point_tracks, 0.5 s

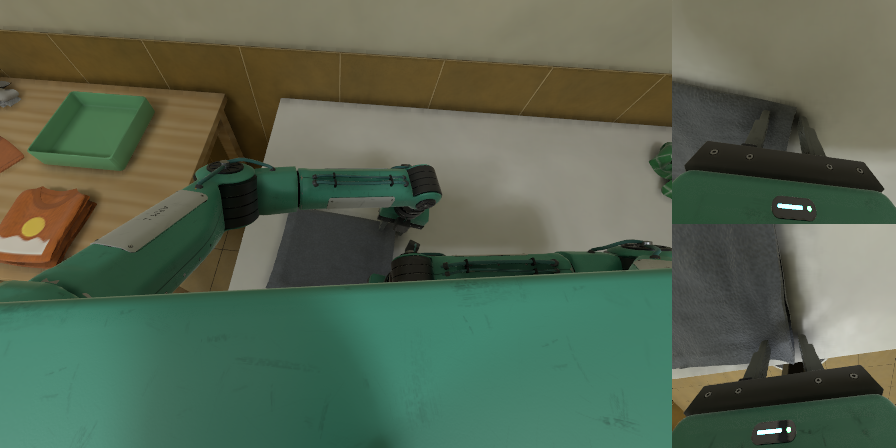R 110 183 701, -12 42 90, 97 23 2, 42. L 149 12 788, -12 42 90, 97 23 2, 42. Base. Head -3 63. Camera 1524, 0 -45 -89
0: (396.4, 288.6, 0.594)
1: (368.6, 297.0, 0.701)
2: (393.7, 302.7, 0.702)
10: (405.4, 206.5, 0.680)
11: (401.7, 230.2, 0.788)
12: (379.4, 225.0, 0.787)
base: (0.000, 0.000, 0.000)
head: (-0.052, 1.100)

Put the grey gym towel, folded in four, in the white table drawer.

0: (398.7, 289.7, 0.596)
1: (368.1, 296.9, 0.701)
2: (391.3, 302.6, 0.706)
10: (407.8, 207.5, 0.683)
11: (399.6, 230.6, 0.793)
12: (379.0, 224.9, 0.788)
head: (-0.050, 1.098)
